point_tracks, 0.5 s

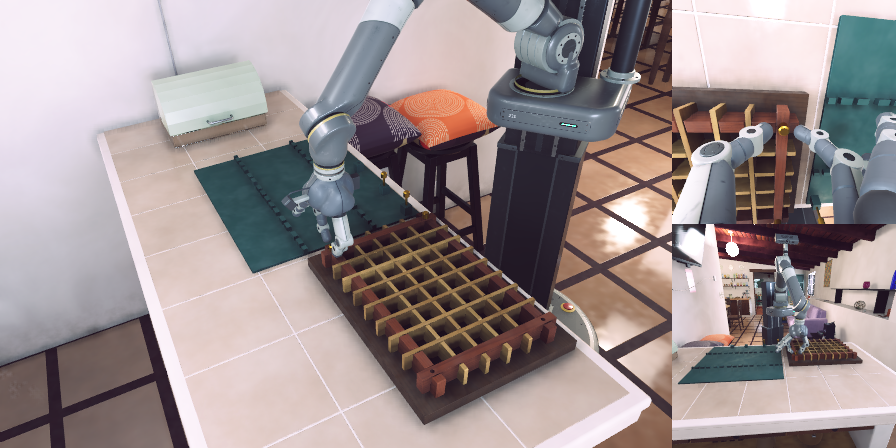R -9 36 1169, 2 77 64, -45 -56 70, 28, tips 0 -27 176, 30 119 162, 0 24 178, -30 119 162. Base. Camera 794, -6 -81 -58
0: (329.0, 194.7, 1.093)
1: (335.6, 246.1, 1.153)
2: (325.8, 233.1, 1.186)
3: (0.000, -0.027, 0.176)
4: (0.030, 0.119, 0.162)
5: (0.000, 0.024, 0.178)
6: (-0.030, 0.119, 0.162)
base: (0.000, 0.000, 0.000)

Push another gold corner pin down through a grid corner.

0: (339.5, 171.8, 1.121)
1: (344.5, 221.8, 1.184)
2: (336.6, 212.2, 1.211)
3: (0.000, -0.024, 0.175)
4: (0.030, 0.125, 0.157)
5: (0.000, 0.019, 0.177)
6: (-0.030, 0.124, 0.157)
